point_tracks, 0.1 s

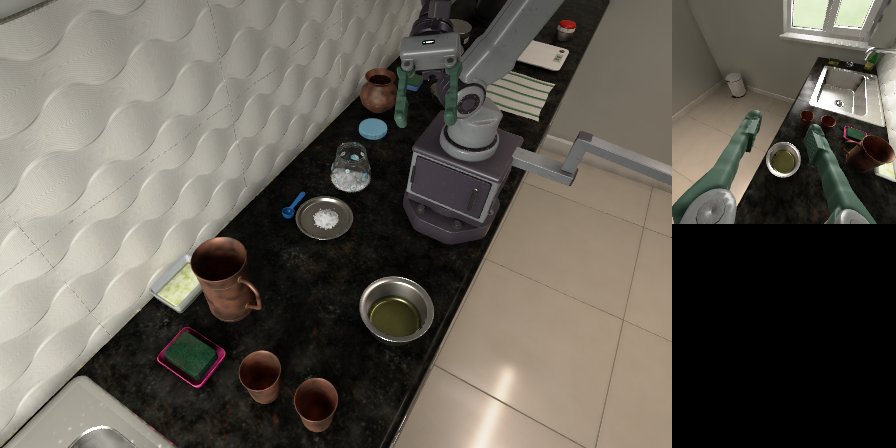R 132 -162 658, -12 96 -24, -94 -4 34, 55. Camera 1690, 1 -65 -76
0: (430.3, 42.6, 0.686)
1: (450.7, 111.7, 0.645)
2: (399.3, 114.1, 0.670)

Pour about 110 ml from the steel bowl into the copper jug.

0: (411.1, 59.0, 0.689)
1: (436.9, 128.8, 0.652)
2: (385.3, 130.8, 0.666)
